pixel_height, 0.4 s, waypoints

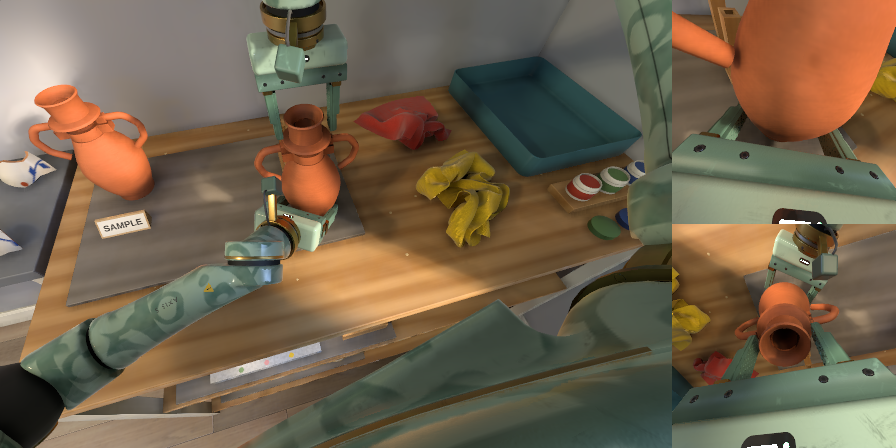R -46 275 357, 0 100 0, -97 0 -25, 70. L -51 456 346, 30 47 83, 94 0 -34, 86. Base. Camera 491, 0 84 55, 100 0 0

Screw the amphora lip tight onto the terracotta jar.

R304124216500492500500 L310204034500500500490 B500500500
